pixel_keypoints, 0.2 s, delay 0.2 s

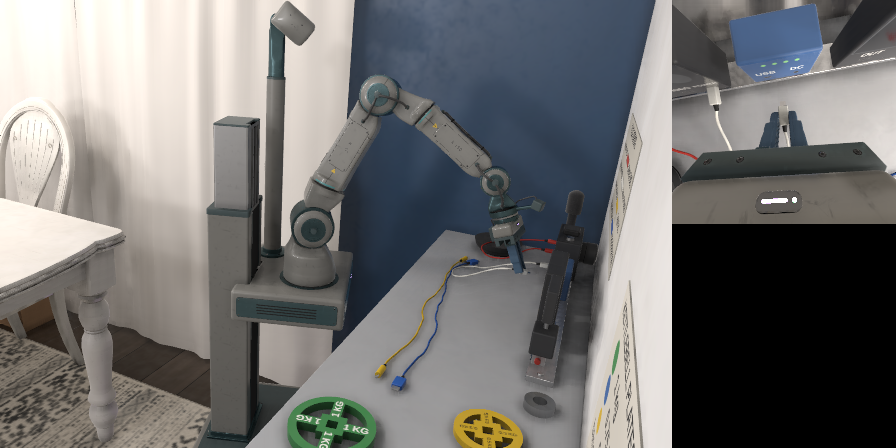R 456 107 1370, 30 95 10, -51 25 -82, 13. Base. Camera 599, 6 -94 -33

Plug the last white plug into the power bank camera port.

R679501502693566501692570508 B500500500
